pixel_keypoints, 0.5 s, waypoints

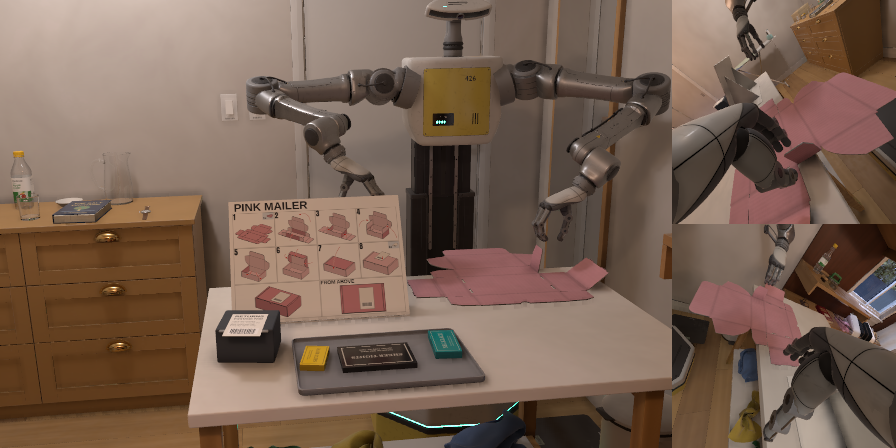R 66 -47 1946, 2 97 25, 90 9 -43, 104, tips 9 -10 133, 25 113 135, 6 113 135, -11 114 131. L 599 32 1945, -6 97 24, 99 4 10, 35, tips 14 -25 134, 25 -76 136, 7 -76 135, -11 -77 131. Base. Camera 633, -2 -97 -25

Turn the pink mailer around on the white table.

R521410500502471500542476500t500500500m500500501r500501500 L706454507712516507690515507t500500500i500500500r500500500 B500500500
